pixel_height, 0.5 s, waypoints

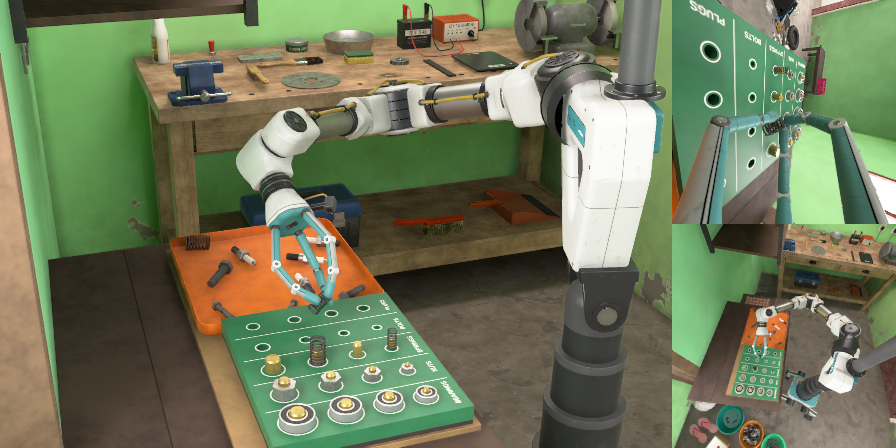R -22 707 1276, 38 52 -77, -25 -74 -62, 13, tips 0 -17 199, 5 3 196, -14 8 199. Base. Camera 825, 0 41 91, 100 1 0

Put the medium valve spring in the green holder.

R347308118489514451487t500507498i500500499m507490497 B500500500
